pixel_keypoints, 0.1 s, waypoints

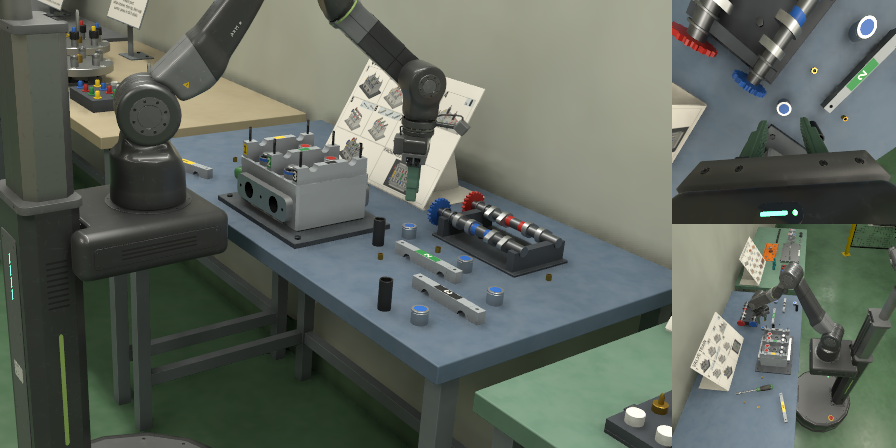R 155 -68 1837, -6 93 36, -18 35 -92, 46. Base. Camera 695, 5 -93 -36

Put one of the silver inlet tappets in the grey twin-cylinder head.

R580378503576456503573471503 B500500500
